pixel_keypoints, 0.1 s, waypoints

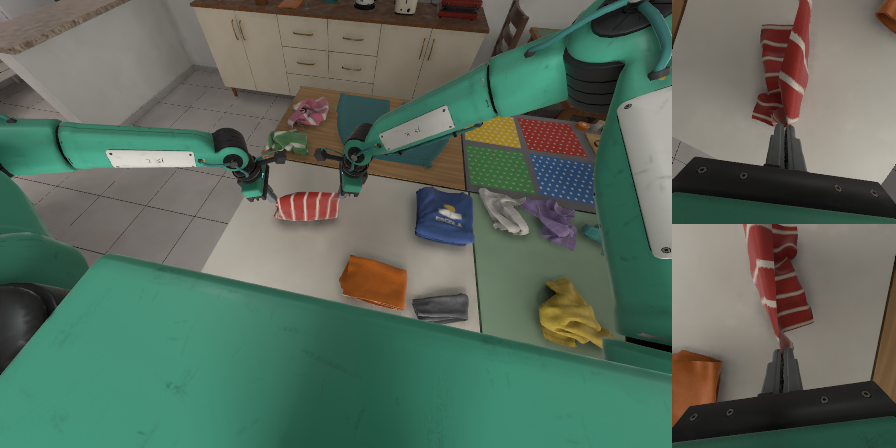R 17 -93 693, -22 42 88, -4 -91 42, 2. L -195 -80 686, 20 41 89, 5 90 -43, 2. Base. Head 12 58. Camera 1501, 0 -53 -85

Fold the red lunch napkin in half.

R515431521505469517504464512 L417438519437475516437470511 B500501500 E499500
